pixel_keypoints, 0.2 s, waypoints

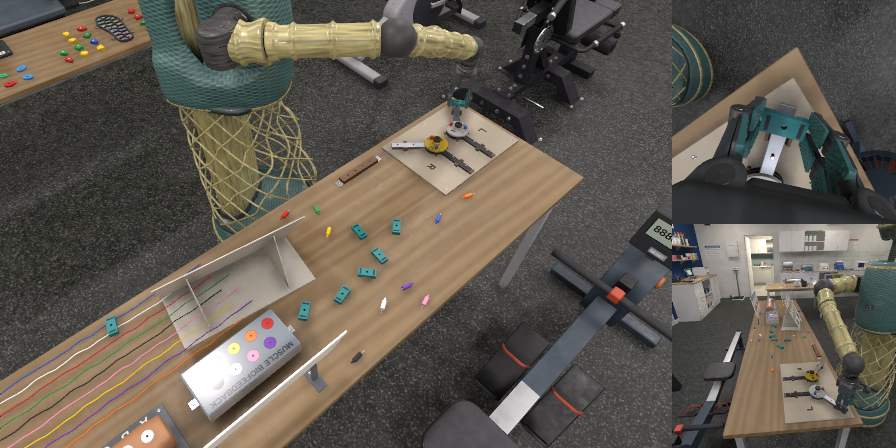R 492 -498 1875, -1 61 79, 99 12 -8, 55. Base. Camera 1232, 0 -61 -79

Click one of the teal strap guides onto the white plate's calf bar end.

R627279502612315502628318503 B500500500
